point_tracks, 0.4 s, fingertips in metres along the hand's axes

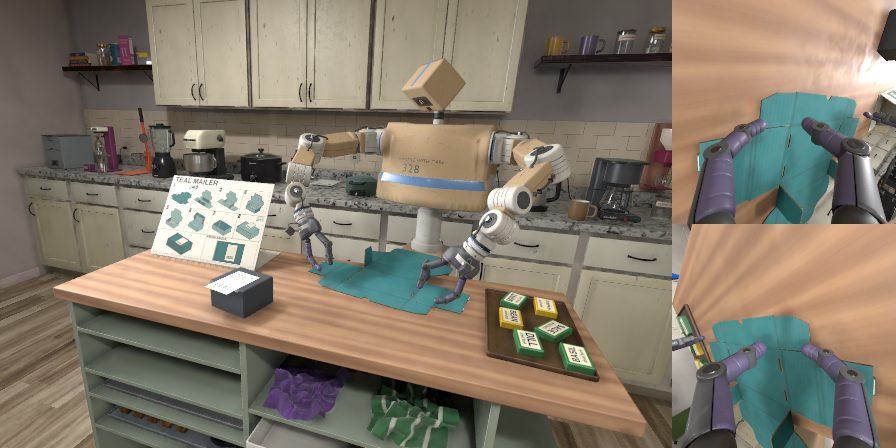R -38 121 1089, 39 90 -18, -59 39 70, 40, tips 0 -29 146, 0 28 146. L 244 176 927, -59 71 38, -75 -65 6, 41, tips 0 29 146, 0 -29 147. Base. Camera 468, 3 -96 -27
0: (308.0, 227.0, 1.110)
1: (328.4, 259.5, 1.067)
2: (317.2, 265.7, 1.110)
3 thumb: (0.000, -0.029, 0.146)
4 index: (0.000, 0.028, 0.146)
10: (462.5, 259.4, 0.882)
11: (420.0, 282.8, 0.929)
12: (438.1, 298.4, 0.926)
13 thumb: (0.000, 0.029, 0.146)
14 index: (0.000, -0.029, 0.147)
base: (0.000, 0.000, 0.000)

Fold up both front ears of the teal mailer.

0: (307.4, 232.6, 1.116)
1: (327.7, 265.0, 1.073)
2: (316.5, 271.1, 1.116)
3 thumb: (0.000, -0.028, 0.146)
4 index: (0.000, 0.029, 0.146)
10: (461.0, 266.2, 0.887)
11: (418.9, 289.2, 0.934)
12: (436.8, 304.8, 0.930)
